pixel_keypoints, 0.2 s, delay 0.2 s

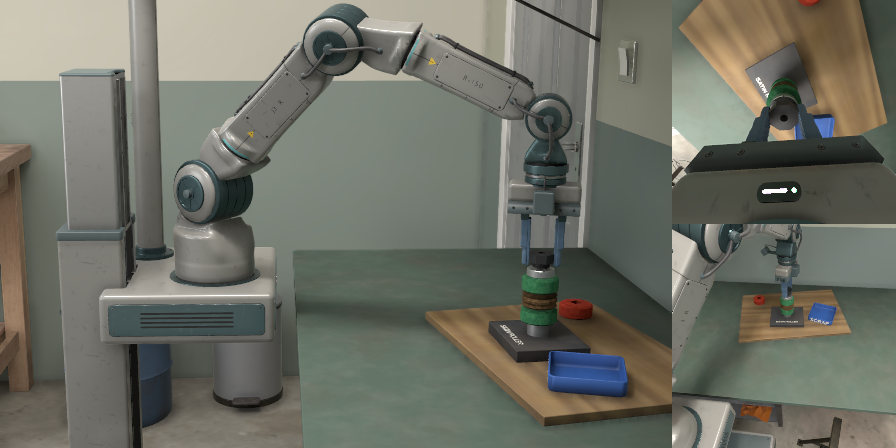R 328 53 1560, 0 98 21, 97 5 -22, 38. Base. Camera 549, 0 -98 -22

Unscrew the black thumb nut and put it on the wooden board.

R706439500692552487712546513 B500500500
